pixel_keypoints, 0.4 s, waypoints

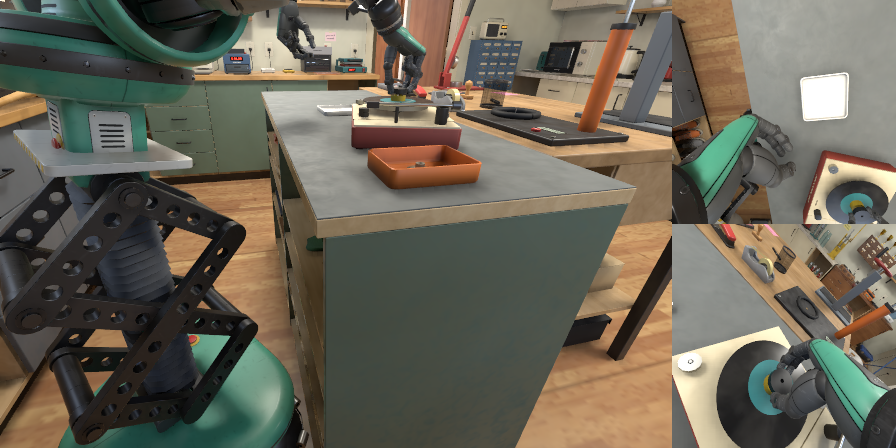R 157 -338 829, -3 88 47, 87 -20 44, 32, tips 15 23 124, 24 70 125, 6 70 125, -10 43 55, -22 42 50. L -76 -508 972, 59 78 -22, 43 -53 -73, 14, tips 15 -32 125, 24 -61 125, 6 -61 125, -10 -40 66, -21 -39 60. Base. Camera 1057, 1 -88 -47

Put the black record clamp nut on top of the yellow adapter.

R567214503554296523569298482t503527492i498486497m500488496r500499500l501500500 L450199500475230500471246500t499501500i500500500m500500500r500500498l500500500 B500500500
